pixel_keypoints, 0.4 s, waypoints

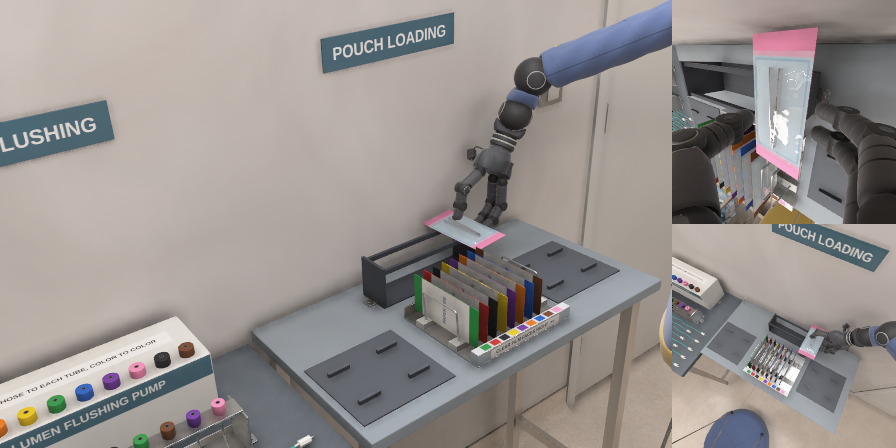R 326 -18 1662, -38 92 10, 73 23 64, 69, tips 0 -47 177, 15 46 178, -15 44 178. Base. Camera 859, -6 -90 -44

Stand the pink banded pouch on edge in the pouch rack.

R663424514629476507644496501t500508500i500491500m500492500 B500500500
